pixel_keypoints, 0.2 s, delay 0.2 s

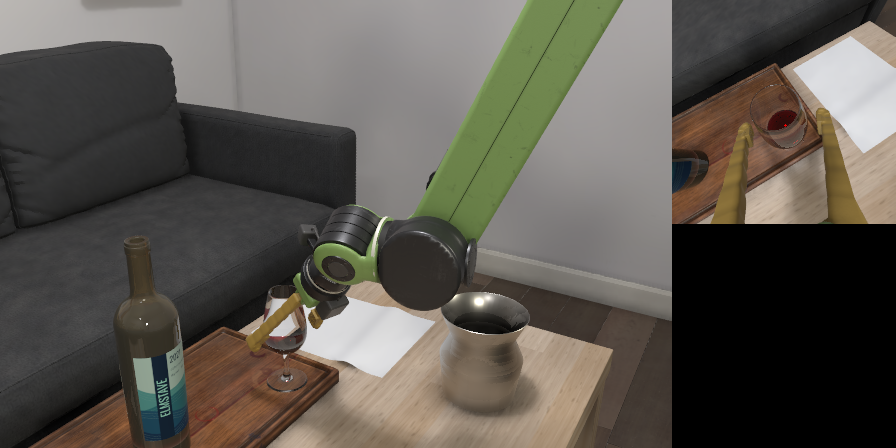R -77 164 1001, -37 54 75, 80 -22 55, 96. Camera 632, 0 -93 -37

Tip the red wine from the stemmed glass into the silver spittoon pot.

R476604500427669511470646489
